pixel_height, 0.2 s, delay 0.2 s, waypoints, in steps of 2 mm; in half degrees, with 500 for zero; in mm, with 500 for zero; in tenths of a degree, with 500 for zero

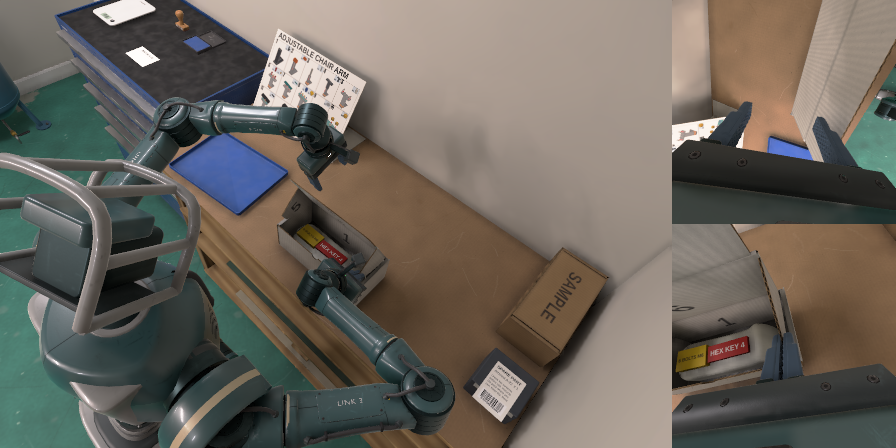R 104 905 511, 51 68 53, 71 2 -71, 2. L 26 741 703, 23 94 25, -65 34 -68, 80. Base. Camera 1845, 4 80 59, 100 -5 0

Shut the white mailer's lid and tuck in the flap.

R357275469500500500498 L320186538500500500500 B500500500
